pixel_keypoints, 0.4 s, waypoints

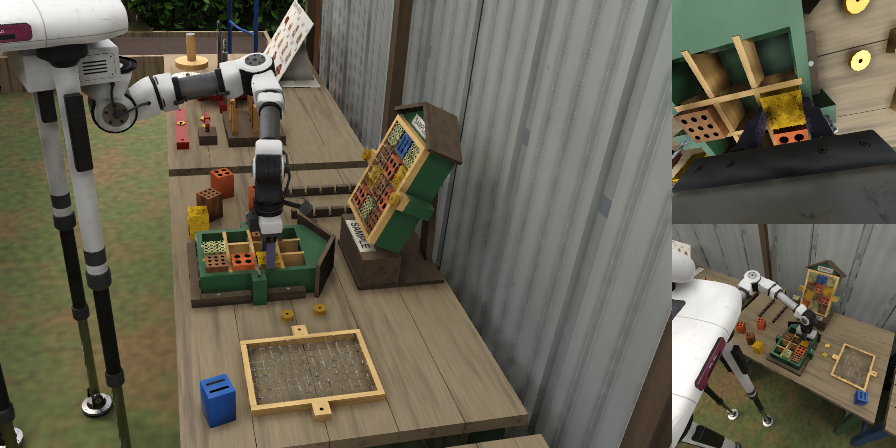R -157 75 1602, -5 86 50, 23 50 -84, 50. Base. Camera 1730, 6 -86 -51

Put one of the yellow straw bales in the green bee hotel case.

R432480501430533504434562497
